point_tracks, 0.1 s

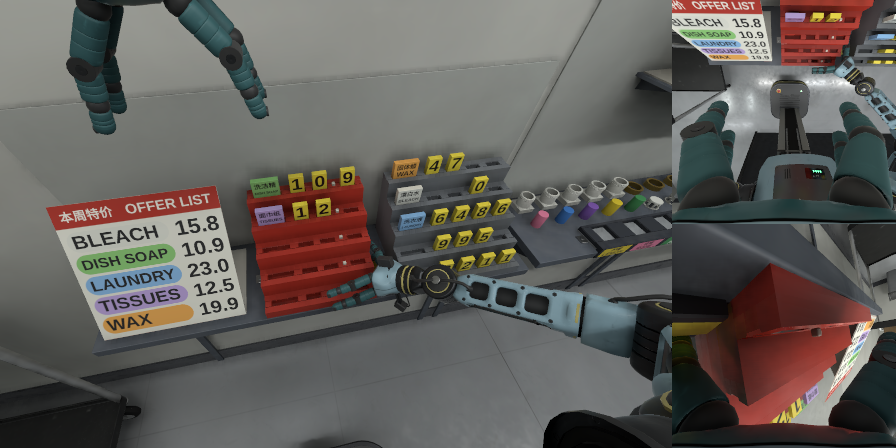R 35 116 706, -78 0 63, -54 51 -67, 112, tips 19 -93 114, 19 94 113, -19 94 113, -19 -94 113. L -140 -113 274, 0 66 75, 98 -15 13, 112, tips 19 66 131, 19 -66 131, -19 -66 131, -19 66 131. Base. Head -11 49. Camera 1451, 0 -66 -75
0: (395.0, 277.2, 0.631)
1: (362.6, 255.3, 0.750)
2: (334.7, 289.7, 0.662)
3: (0.019, -0.093, 0.114)
4: (0.019, 0.094, 0.113)
5: (-0.019, 0.094, 0.113)
6: (-0.019, -0.094, 0.113)
10: (109.3, -86.5, 0.183)
11: (255.8, 94.2, 0.282)
12: (106.8, 107.9, 0.265)
13: (0.019, 0.066, 0.131)
14: (0.019, -0.066, 0.131)
15: (-0.019, -0.066, 0.131)
16: (-0.019, 0.066, 0.131)
base: (0.000, 0.000, 0.000)
head: (-0.201, 0.849)

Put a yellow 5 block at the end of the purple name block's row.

0: (396.2, 280.7, 0.626)
1: (363.4, 258.0, 0.746)
2: (335.4, 293.1, 0.657)
3: (0.019, -0.095, 0.113)
6: (-0.019, -0.095, 0.112)
10: (109.3, -86.3, 0.184)
11: (255.8, 94.2, 0.283)
12: (107.1, 107.9, 0.265)
head: (-0.200, 0.847)
